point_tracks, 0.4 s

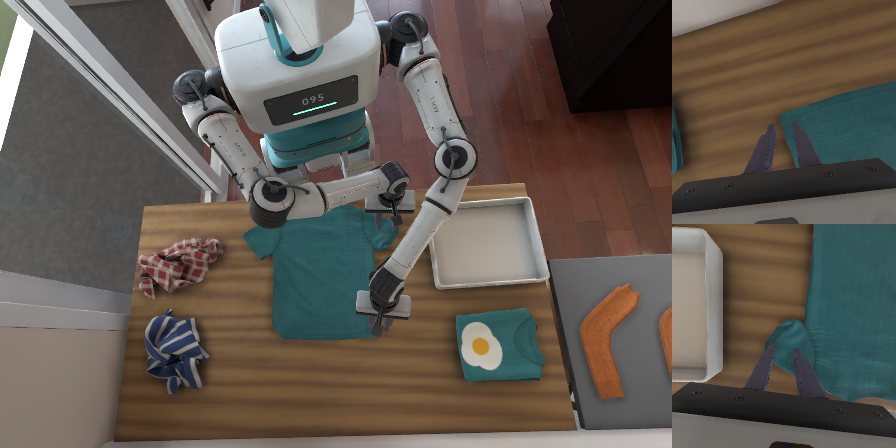R 152 4 1093, 6 44 89, -100 -2 8, 34. L 120 281 1012, 3 57 82, -99 -9 10, 30. Base. Camera 1899, -7 -30 -95
0: (388.1, 204.8, 0.985)
1: (394.5, 224.5, 1.090)
2: (376.4, 224.2, 1.095)
10: (381.3, 307.5, 0.914)
11: (369.1, 322.8, 1.015)
12: (387.3, 324.9, 1.010)
base: (0.000, 0.000, 0.000)

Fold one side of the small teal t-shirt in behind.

0: (392.0, 205.2, 0.992)
1: (398.4, 224.7, 1.097)
2: (380.4, 225.7, 1.100)
10: (376.0, 312.1, 0.918)
11: (363.7, 326.9, 1.019)
12: (381.6, 329.9, 1.013)
